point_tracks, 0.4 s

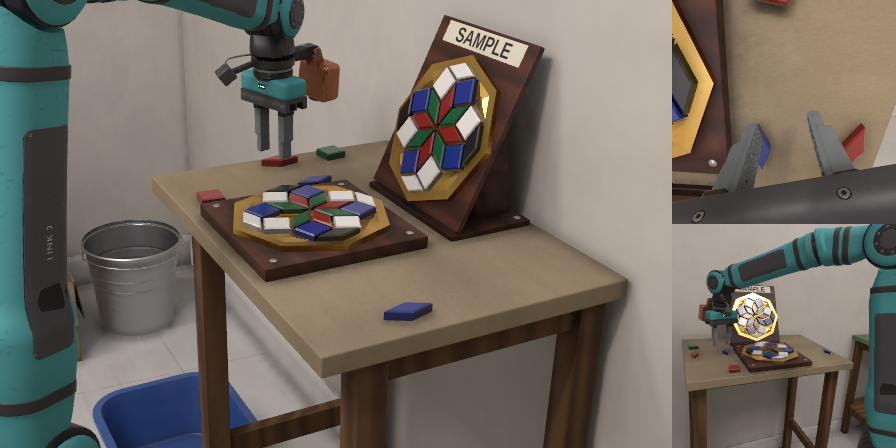R -102 -127 1570, -1 92 39, -70 -29 65, 43. Camera 579, 1 -92 -40
0: (272.1, 74.6, 1.523)
1: (285.8, 150.4, 1.550)
2: (260.6, 141.5, 1.591)

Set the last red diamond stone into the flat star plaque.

0: (277.7, 67.6, 1.621)
1: (289.7, 139.2, 1.647)
2: (267.2, 130.4, 1.690)
